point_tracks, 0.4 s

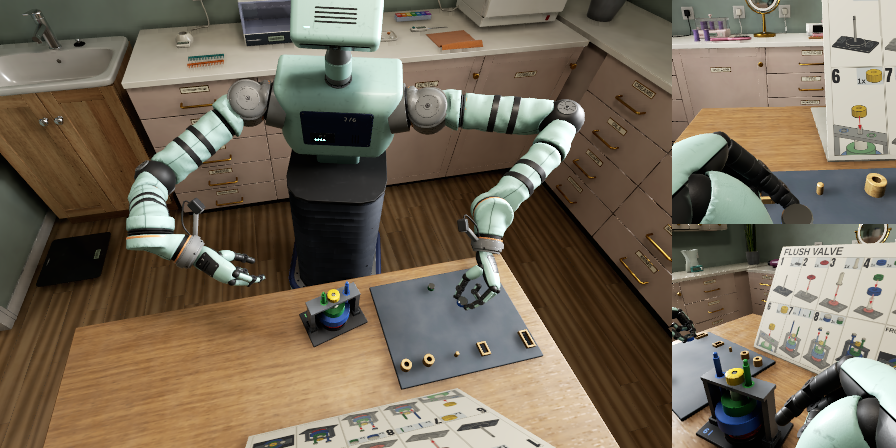R -164 91 719, 61 12 79, 55 64 -53, 21, tips 13 16 105, 13 63 105, 5 36 62. L 277 166 768, -59 74 32, -52 -65 55, 9, tips 13 -23 104, 13 -52 106, 6 -37 56. Base. Camera 772, 1 -64 -77
0: (200.6, 266.4, 0.625)
1: (249.8, 260.8, 0.730)
2: (258.6, 275.0, 0.708)
3: (0.013, 0.016, 0.105)
4: (0.013, 0.063, 0.105)
5: (0.005, 0.036, 0.062)
10: (504.4, 260.7, 0.729)
11: (458.4, 294.7, 0.775)
12: (468.0, 305.0, 0.760)
13: (0.013, -0.023, 0.104)
14: (0.013, -0.052, 0.106)
15: (0.006, -0.037, 0.056)
base: (0.000, 0.000, 0.000)

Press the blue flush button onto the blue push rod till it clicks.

0: (200.6, 266.0, 0.625)
1: (249.8, 260.5, 0.730)
2: (258.6, 274.9, 0.708)
5: (0.005, 0.037, 0.062)
10: (470.3, 255.8, 0.690)
11: (421.4, 286.5, 0.745)
12: (426.0, 294.5, 0.733)
13: (0.014, -0.031, 0.103)
14: (0.014, -0.044, 0.104)
